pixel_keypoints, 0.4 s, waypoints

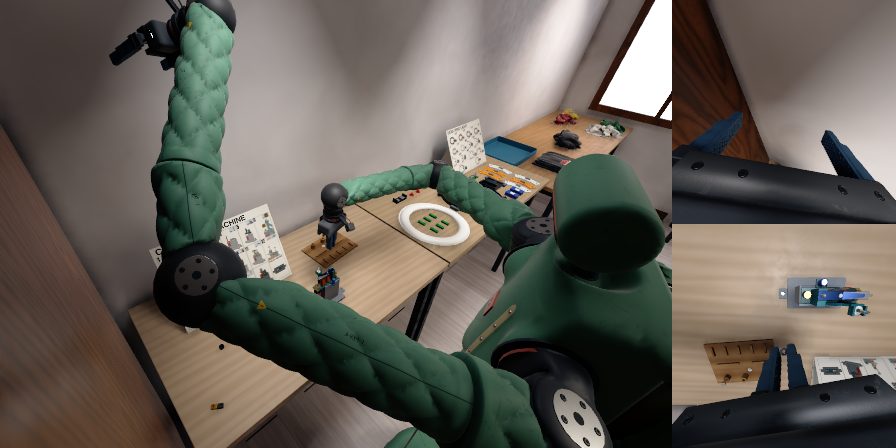R -19 75 1163, -6 79 61, -56 47 -68, 10. L -416 -351 691, -88 18 44, 36 -33 87, 110. Base. Camera 950, 6 -80 -60

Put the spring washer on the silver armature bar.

R497511445497549445494553452 L345220500 B500500500
